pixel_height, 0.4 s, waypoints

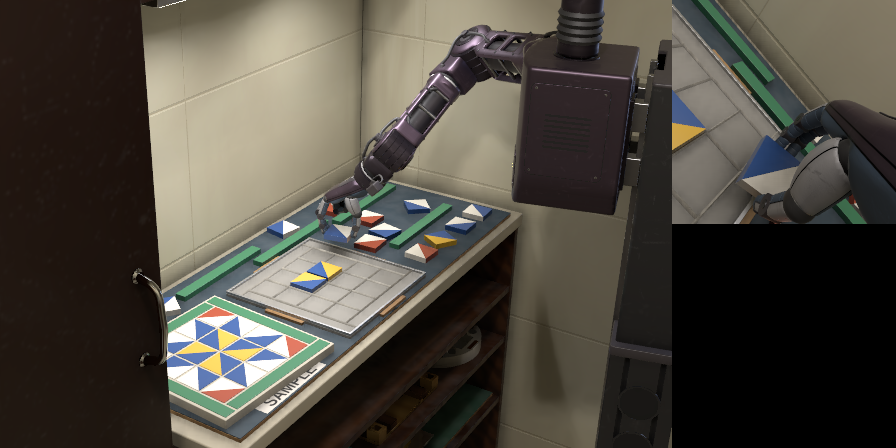R 14 870 1803, -2 100 1, -93 -2 37, 43, tips 12 11 105, 20 67 106, 6 67 105, -8 34 49, -18 34 44. Base. Camera 933, 0 43 90, 100 -1 0

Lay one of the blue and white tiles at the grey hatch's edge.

R338245051500522500485t501521496i499488499m500489498r500500500l500500500 B501500500
